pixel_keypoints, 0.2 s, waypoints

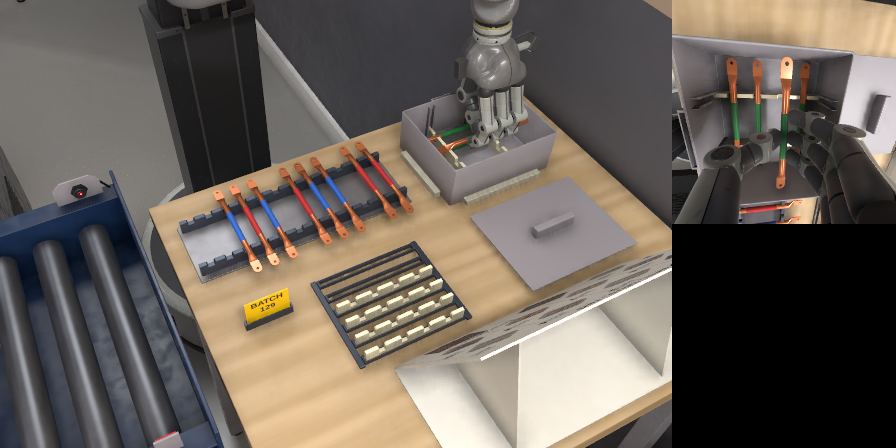R 261 -169 1196, 7 74 67, 45 58 -69, 4, tips 0 -14 175, 30 13 178, 0 13 178, -30 13 178. Base. Camera 1714, -1 -66 -75

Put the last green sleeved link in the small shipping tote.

R648287519640370516646378519t500512494i500492497m500492497r500492497 B500500500
